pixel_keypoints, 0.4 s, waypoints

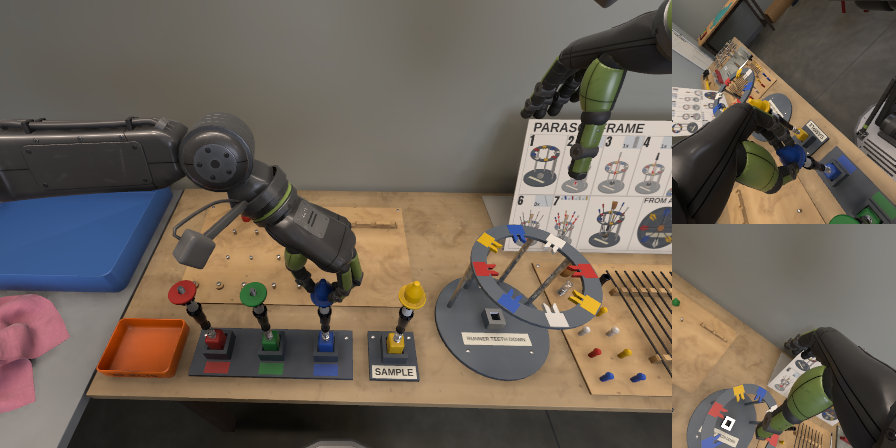R 252 -102 373, 0 66 75, 0 -75 66, 96, tips 15 -12 123, 21 106 124, 4 106 125, -13 107 122, -28 104 102. L -18 87 442, 0 66 75, -97 -18 15, 17, tips 16 -30 124, 24 -63 125, 6 -63 125, -10 -41 57, -22 -42 52. Base. Head 0 49. Camera 625, 0 -66 -75

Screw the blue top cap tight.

R785190499 L484509498483584507490603491t499488496i499505498m500507497r499499499l500500499 B500500500
